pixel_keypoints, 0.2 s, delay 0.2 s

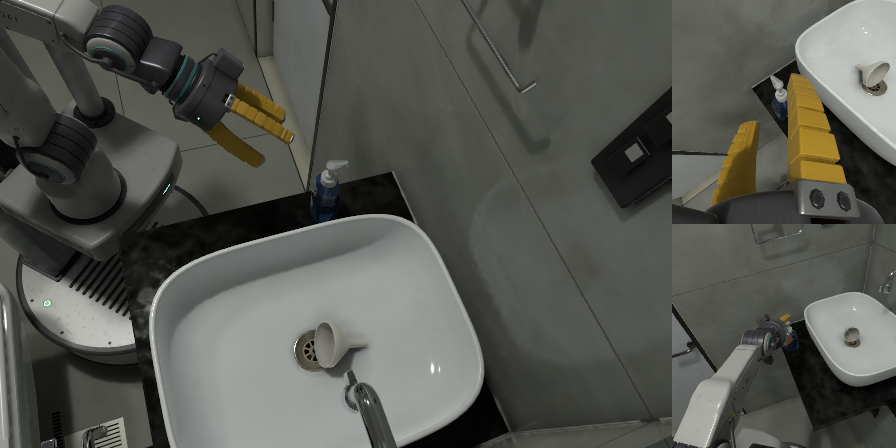R -91 -130 724, 74 41 53, -10 85 -51, 66. Camera 1611, 13 -44 -89

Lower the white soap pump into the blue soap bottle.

done
